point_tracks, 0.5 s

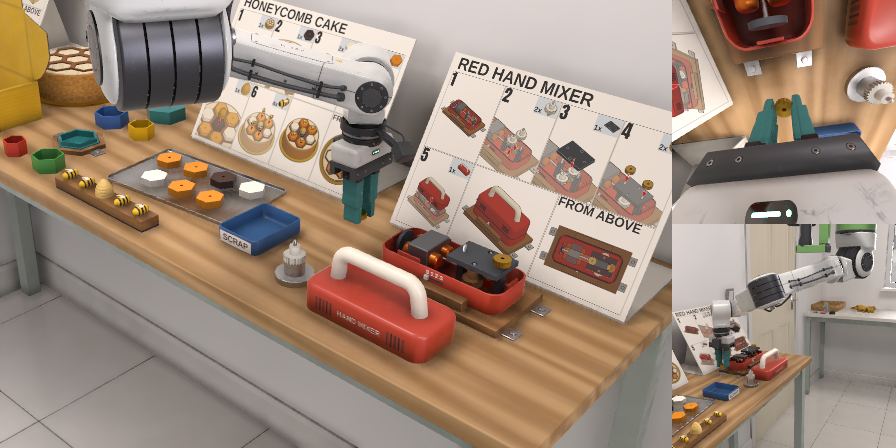R 36 -21 1412, -3 88 47, -63 35 -69, 23. Base. Camera 722, 3 -88 -48
0: (361.8, 138.5, 1.356)
1: (366.6, 205.1, 1.427)
2: (349.5, 214.4, 1.398)
base: (0.000, 0.000, 0.000)

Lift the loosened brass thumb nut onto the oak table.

0: (360.0, 170.9, 1.380)
1: (367.6, 233.2, 1.456)
2: (345.5, 245.7, 1.419)
